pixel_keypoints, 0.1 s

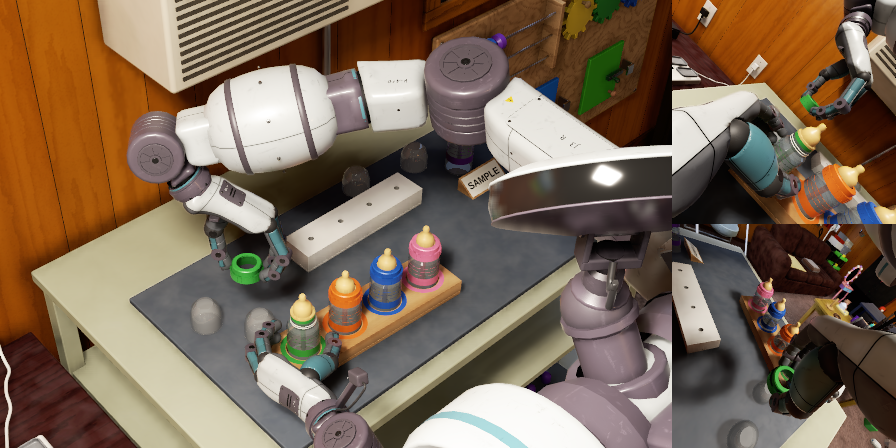R -137 59 1628, -1 76 65, 99 11 -12, 45, tips 22 23 153, 30 89 155, 6 89 154. L -52 174 1621, 18 -46 87, 98 12 -14, 69, tips 21 -13 154, 30 -102 154, 6 -103 155. Base. Camera 1269, 1 -76 -66

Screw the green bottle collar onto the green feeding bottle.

R418468487405559485438555492t500505499i500498500m500497499 L448735500495674500436661500i500499500 B500500500
